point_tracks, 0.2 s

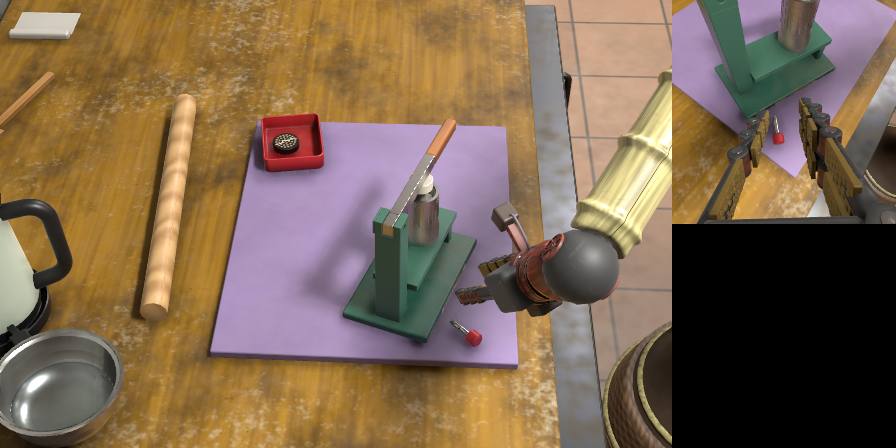R 192 82 1487, -27 13 95, 83 -48 30, 35. Camera 1224, -3 -73 -69
0: (518.4, 277.6, 1.373)
1: (463.3, 295.4, 1.479)
2: (496.1, 274.8, 1.495)

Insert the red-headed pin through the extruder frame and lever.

0: (524.9, 305.1, 1.391)
1: (464.9, 313.8, 1.495)
2: (494.8, 289.4, 1.512)
